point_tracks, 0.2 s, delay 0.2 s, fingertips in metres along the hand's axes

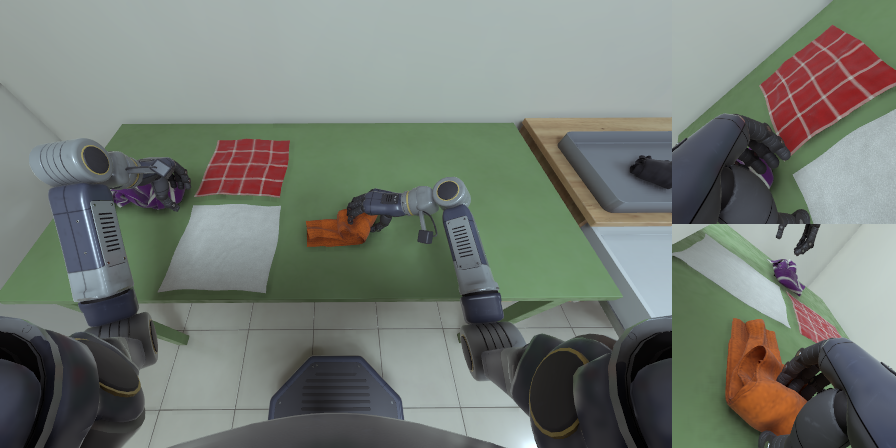R 72 0 702, -33 45 83, -90 -40 -14, 47, tips 15 16 124, 21 78 125, 4 78 125, -13 78 122, -26 82 111. L -374 -69 622, 0 56 83, 0 83 -56, 52, tips 15 -14 124, 21 -80 125, 4 -80 125, -13 -81 122, -27 -83 109. Base. Head 0 56. Camera 1410, 0 -56 -83
0: (383.1, 199.7, 0.602)
1: (372.6, 228.0, 0.706)
2: (350.5, 217.9, 0.697)
3 thumb: (0.015, 0.016, 0.124)
4 index: (0.021, 0.078, 0.125)
5 middle: (0.004, 0.078, 0.125)
6 ring: (-0.013, 0.078, 0.122)
7 little: (-0.026, 0.082, 0.111)
10: (148.8, 155.6, 0.522)
11: (173.5, 206.3, 0.602)
12: (183.7, 183.3, 0.642)
13 thumb: (0.015, -0.014, 0.124)
14 index: (0.021, -0.080, 0.125)
15 middle: (0.004, -0.080, 0.125)
16 ring: (-0.013, -0.081, 0.122)
17 little: (-0.027, -0.083, 0.109)
base: (0.000, 0.000, 0.000)
head: (-0.001, 0.978)

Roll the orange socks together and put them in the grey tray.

0: (381.8, 200.0, 0.604)
1: (369.6, 227.3, 0.708)
2: (351.5, 219.1, 0.700)
3 thumb: (0.015, 0.021, 0.124)
4 index: (0.021, 0.070, 0.125)
5 middle: (0.004, 0.070, 0.125)
6 ring: (-0.013, 0.070, 0.122)
7 little: (-0.027, 0.090, 0.109)
10: (148.8, 155.6, 0.522)
11: (173.5, 206.3, 0.601)
12: (183.7, 183.2, 0.642)
13 thumb: (0.015, -0.013, 0.124)
14 index: (0.021, -0.081, 0.124)
15 middle: (0.004, -0.081, 0.125)
16 ring: (-0.013, -0.081, 0.121)
